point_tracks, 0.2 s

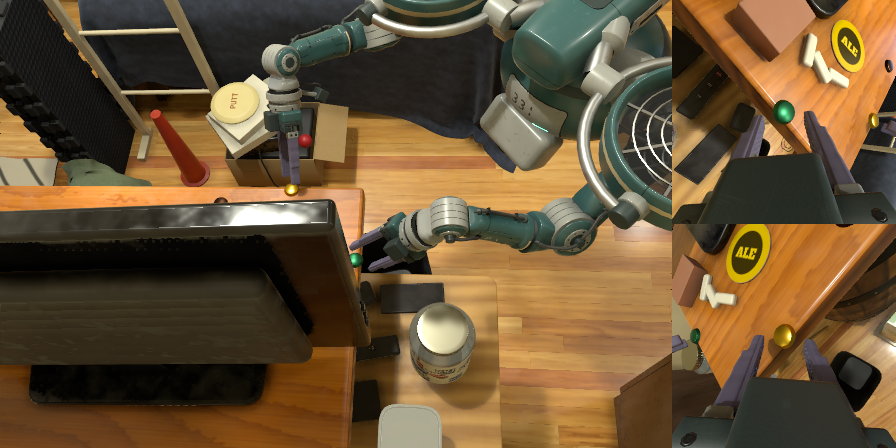R -93 -101 1293, 5 91 41, -41 -35 84, 44. L 56 60 1197, -56 31 77, -66 -72 -19, 44. Camera 2114, -12 -42 -90
0: (284.8, 115.8, 1.244)
1: (295.2, 178.0, 1.266)
2: (284.3, 169.0, 1.320)
10: (405.2, 236.3, 1.104)
11: (353.4, 242.5, 1.191)
12: (375.5, 266.6, 1.203)

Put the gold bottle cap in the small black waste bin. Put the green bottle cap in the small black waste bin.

0: (285.0, 120.1, 1.247)
1: (289.9, 182.8, 1.266)
2: (289.6, 172.2, 1.325)
10: (401.9, 237.9, 1.111)
11: (348.6, 248.2, 1.192)
12: (374.7, 263.2, 1.217)
